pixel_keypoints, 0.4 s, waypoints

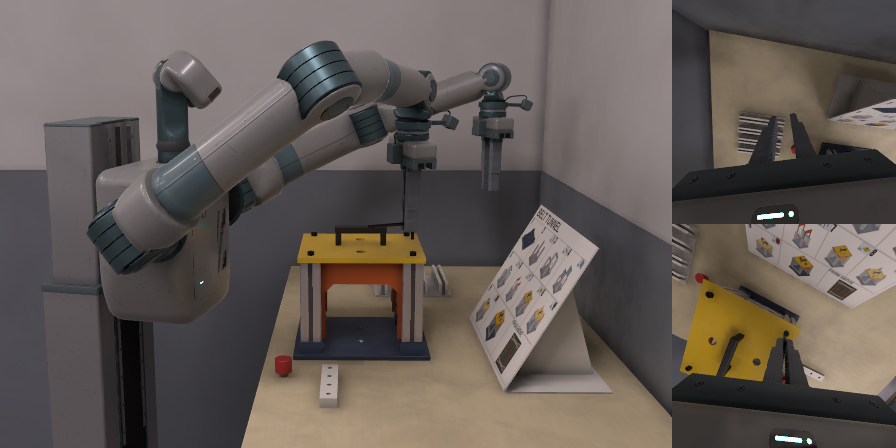R 141 1 1594, -1 97 25, 30 24 -92, 5. L 376 -94 2013, 0 98 18, 29 18 -94, 24. Base. Camera 580, 0 -98 -20

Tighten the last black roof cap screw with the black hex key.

R571409501567500496571503499 L655368500657443501649438501
